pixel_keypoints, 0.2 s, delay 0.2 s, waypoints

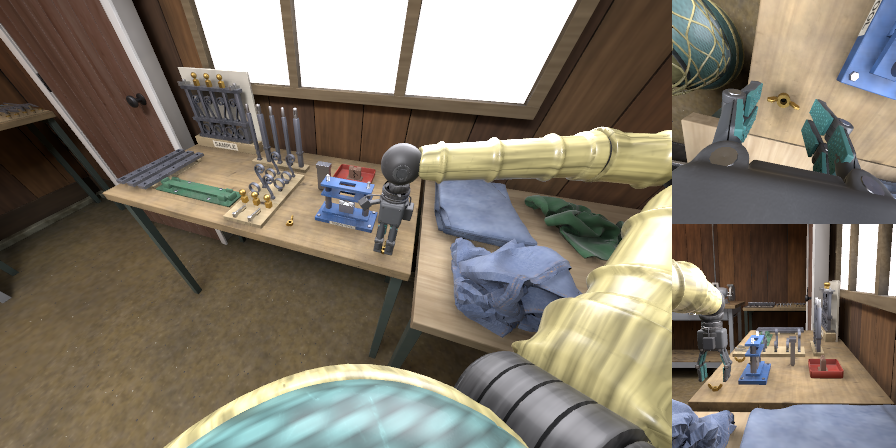R 141 43 636, 0 74 67, 33 -64 70, 64. Base. Head -21 42. Camera 513, 0 -74 -67

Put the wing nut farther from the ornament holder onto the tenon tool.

R555473505546538506551508505 B500500500
